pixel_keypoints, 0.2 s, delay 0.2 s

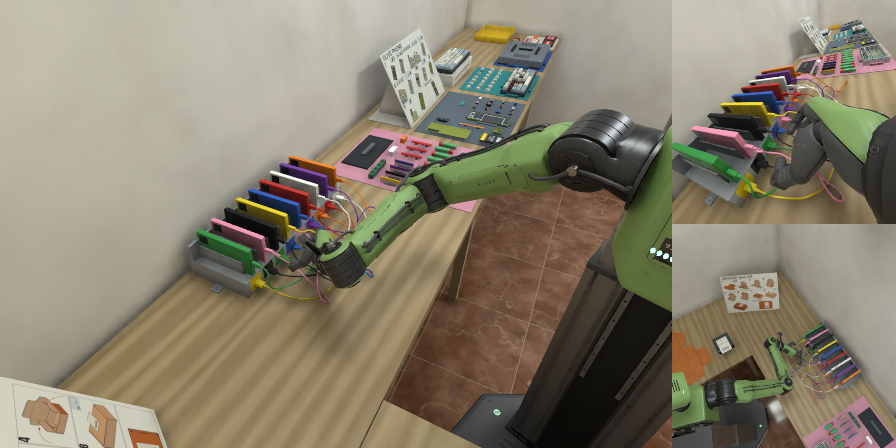R -89 71 989, -68 34 64, 39 -57 72, 25, tips 16 19 108, 16 75 109, 6 43 74, -10 40 66. Base. Camera 789, -2 -78 -63

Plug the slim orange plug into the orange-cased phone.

R503507479459547468466524474t499495500i499504501m500500500r500500500 B500500500
